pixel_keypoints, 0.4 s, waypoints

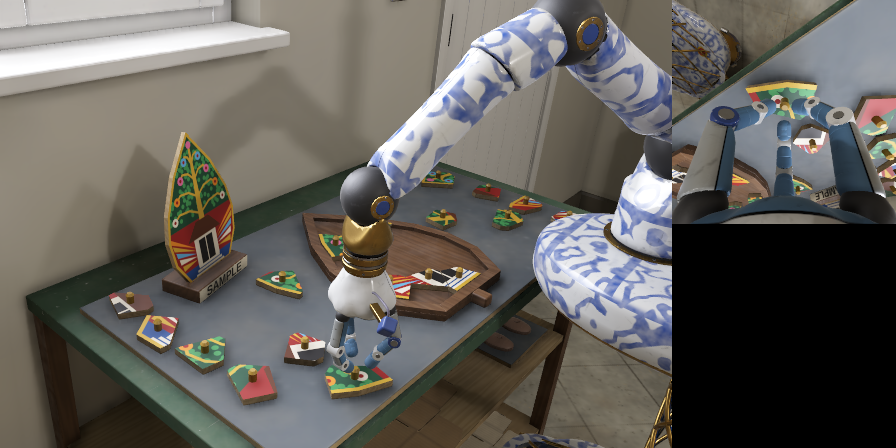R 30 189 938, -5 89 46, -98 -14 16, 22, tips 0 -19 147, 16 9 147, -17 10 147. Base. Camera 653, 6 -89 -45

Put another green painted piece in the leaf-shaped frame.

R525611511529718512508712510t500505500i495497500m505497500 B500500500
